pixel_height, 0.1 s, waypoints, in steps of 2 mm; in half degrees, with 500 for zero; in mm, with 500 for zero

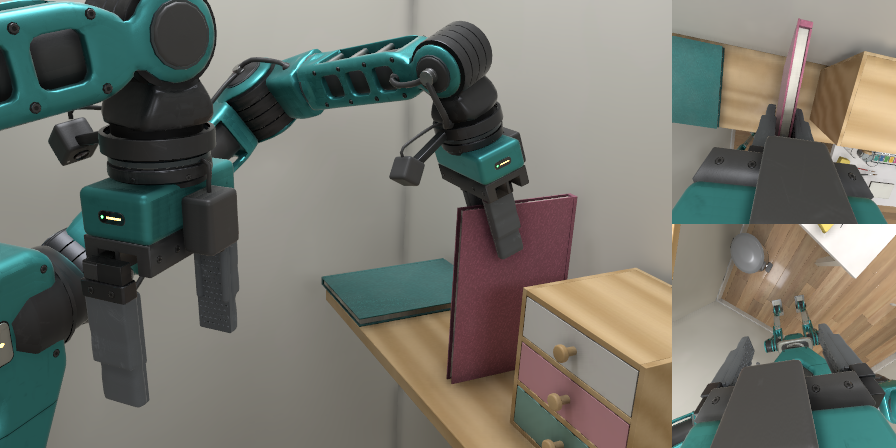R -109 239 424, 0 100 0, -40 0 -91, 94. L 181 272 720, 33 94 13, 36 0 -93, 24. Camera 1522, 0 33 94, 100 0 0

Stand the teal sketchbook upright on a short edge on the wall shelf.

R175344641 L498238625501500499520
